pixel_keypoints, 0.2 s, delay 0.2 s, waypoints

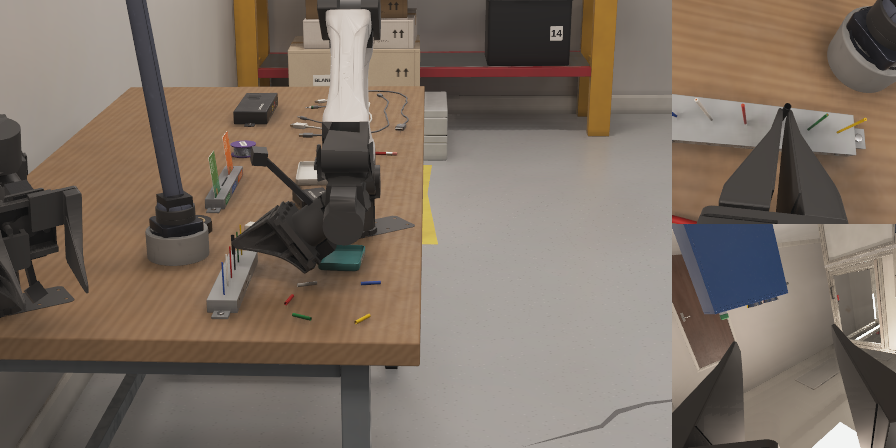R -339 83 1342, 54 52 -66, 83 -24 50, 75. L -143 25 1672, -78 55 31, 14 -33 93, 4. Camera 636, -2 -94 -33

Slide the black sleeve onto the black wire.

R183523500 L465468504406531502403539504
